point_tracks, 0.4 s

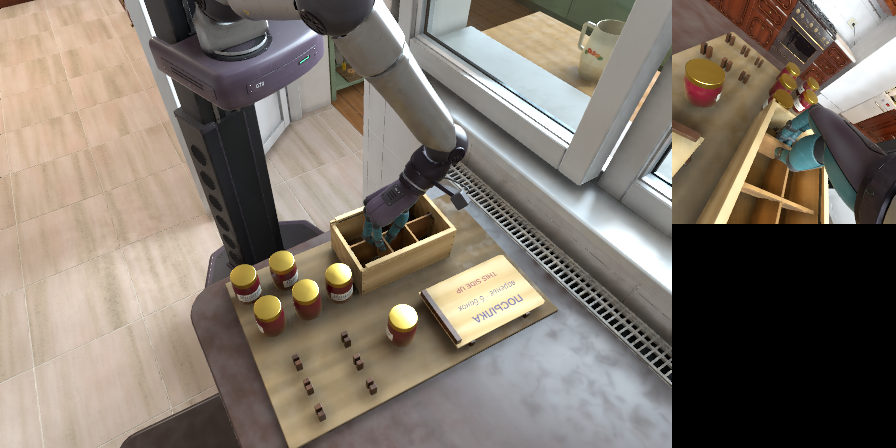R 97 37 919, -2 66 75, -91 30 -28, 0, tips 15 39 124, 24 53 126, 6 54 125, -10 38 59, -21 38 54. Base. Camera 817, -4 -65 -76
0: (388.7, 200.1, 0.829)
1: (386.5, 239.5, 0.922)
2: (377.9, 242.5, 0.917)
3: (0.015, 0.039, 0.124)
4: (0.024, 0.053, 0.126)
5: (0.006, 0.054, 0.125)
6: (-0.010, 0.038, 0.059)
7: (-0.021, 0.038, 0.054)
base: (0.000, 0.000, 0.000)

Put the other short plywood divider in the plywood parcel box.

0: (388.2, 204.5, 0.839)
1: (386.1, 243.1, 0.932)
2: (377.6, 246.1, 0.926)
3: (0.017, 0.054, 0.118)
4: (0.022, 0.045, 0.123)
5: (0.006, 0.047, 0.121)
7: (-0.020, 0.038, 0.054)
